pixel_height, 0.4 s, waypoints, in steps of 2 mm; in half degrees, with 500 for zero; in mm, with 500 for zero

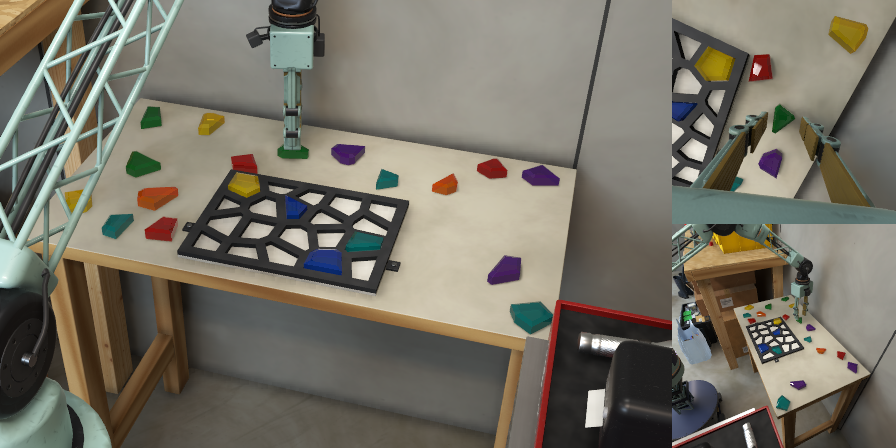R -64 1027 1686, 0 100 -1, -1 1 100, 65. Camera 1935, 1 60 80, 100 -2 0

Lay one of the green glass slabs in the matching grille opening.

R291137443501500500493
